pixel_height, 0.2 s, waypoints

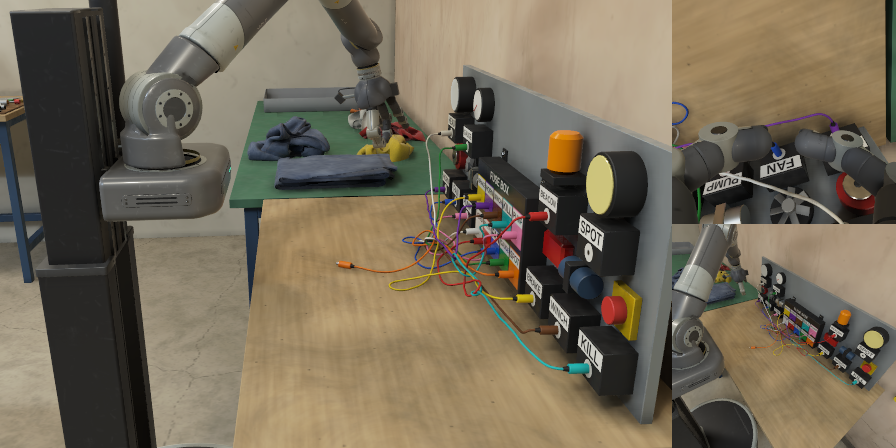R 122 377 1764, 22 98 4, 31 -11 94, 17, tips 0 -21 158, 30 125 157, 0 18 160, -30 124 158. Base. Camera 573, 0 32 95, 100 1 0

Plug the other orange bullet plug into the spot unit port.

R376138215502527510501t500500500i500500500m500500500r500501499 B500500500
